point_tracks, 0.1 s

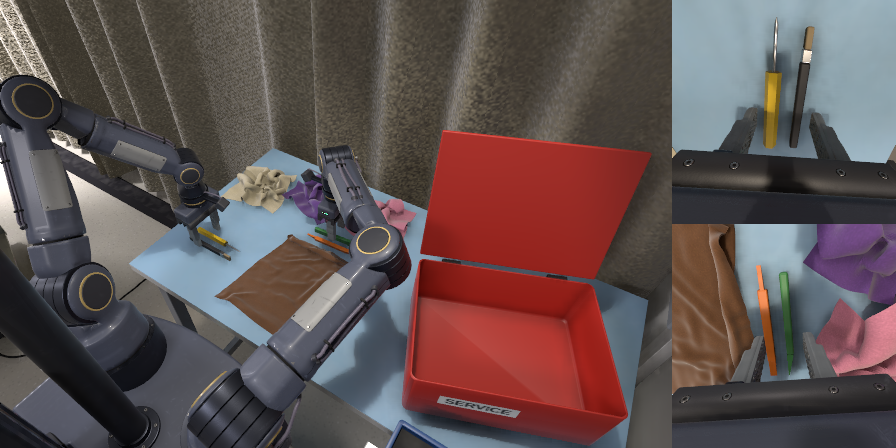R 1 14 1130, 0 70 71, 48 -63 61, 41. L -342 25 1134, 0 69 72, -54 61 -59, 58. Base. Camera 868, 0 -70 -72
0: (335.6, 194.5, 1.044)
1: (329.9, 235.9, 1.111)
2: (341.0, 221.2, 1.148)
10: (195.4, 199.2, 1.048)
11: (195.2, 241.7, 1.111)
12: (216.3, 223.5, 1.157)
base: (0.000, 0.000, 0.000)

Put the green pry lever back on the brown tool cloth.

0: (334.2, 196.4, 1.055)
1: (329.4, 236.2, 1.125)
2: (339.2, 223.2, 1.158)
10: (196.2, 201.2, 1.054)
11: (196.0, 243.4, 1.118)
12: (217.0, 225.2, 1.163)
